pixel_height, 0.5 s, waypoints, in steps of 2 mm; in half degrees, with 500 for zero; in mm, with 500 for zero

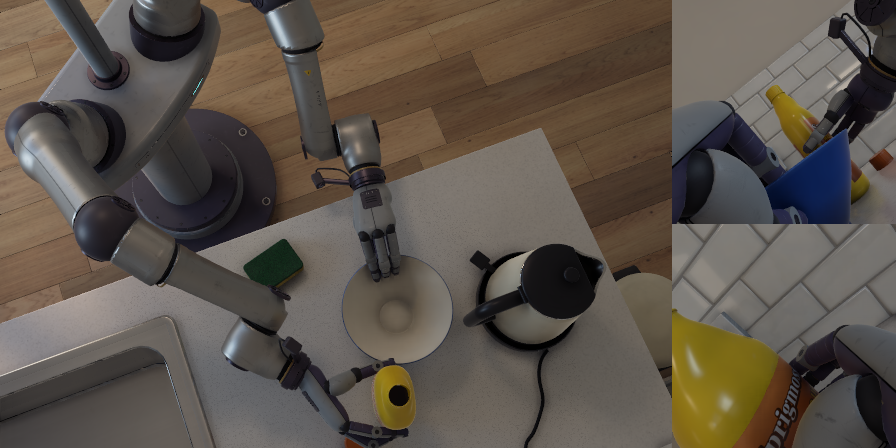R 89 1230 34, 97 17 14, 14 1 -99, 92, tips 17 -3 138, 28 106 139, 6 105 138, -17 104 134. L 73 1270 252, 22 56 -80, -5 82 57, 0, tips 17 -38 137, 23 -55 138, 6 -53 135, -12 -53 134. Camera 2246, 0 97 26, 100 0 0

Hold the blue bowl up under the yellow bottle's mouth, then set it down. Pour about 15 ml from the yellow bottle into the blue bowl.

R392397528500500500485t501531501i499484502m500490500r500493501 L379266508499500499500t503469487i498518492m500503499r500505497
